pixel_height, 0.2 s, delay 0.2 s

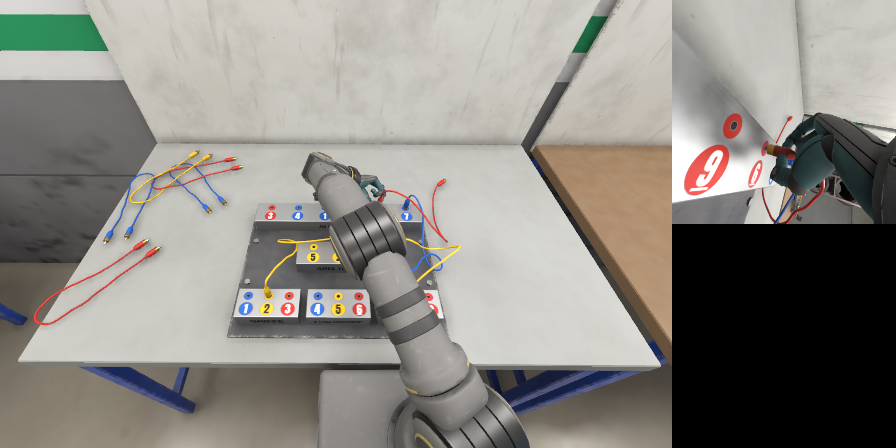R 122 585 559, 61 71 -35, 51 0 86, 1, tips 13 31 89, 15 52 91, 6 38 52. Base. Head 0 50. Camera 651, 0 77 64, 100 0 0

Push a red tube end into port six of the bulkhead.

R380206055499500500499t506525481i506476481m500500500 B500500500
